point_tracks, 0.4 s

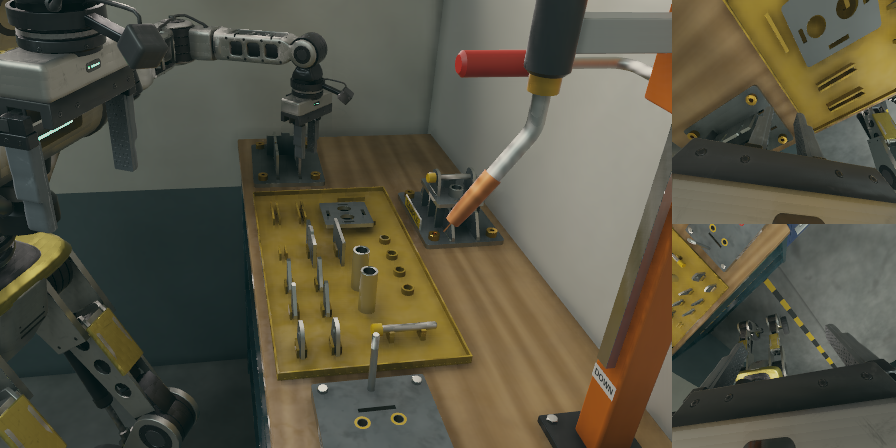R -215 -34 557, -4 86 50, -27 47 -84, 110. L -63 -157 1361, -4 86 50, -59 38 -71, 30. Base. Camera 653, 4 -87 -50
0: (62.3, 43.3, 0.497)
1: (126.8, 154.2, 0.611)
2: (35.9, 218.1, 0.503)
10: (306.4, 93.4, 1.301)
11: (297.7, 151.9, 1.343)
12: (312.5, 144.8, 1.379)
base: (0.000, 0.000, 0.000)

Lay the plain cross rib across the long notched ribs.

0: (62.3, 43.6, 0.497)
1: (126.8, 154.3, 0.611)
2: (36.0, 218.3, 0.503)
10: (323.1, 114.7, 1.200)
11: (309.1, 174.9, 1.251)
12: (332.6, 171.3, 1.269)
